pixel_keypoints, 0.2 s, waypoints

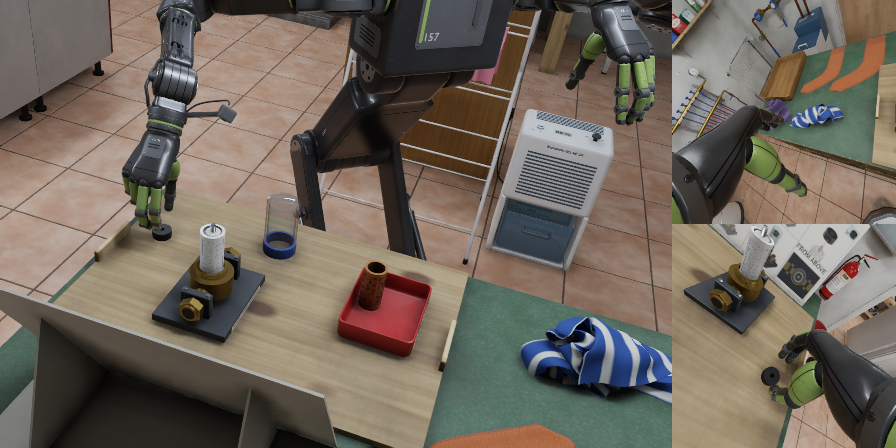R -301 -18 1212, -10 82 56, -24 53 -82, 45, tips 15 17 124, 24 77 125, 6 77 126, -10 40 66, -21 39 59. L 400 -191 1078, -12 81 58, -43 -57 70, 96, tips 15 12 123, 21 -106 124, 4 -106 125, -13 -107 122, -28 -104 102. Base. Camera 777, 12 -81 -57

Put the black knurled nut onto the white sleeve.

R322401506334476507317507504t500500500i500501500r499500500l499500500 L786199500733289500785339500 B500500500
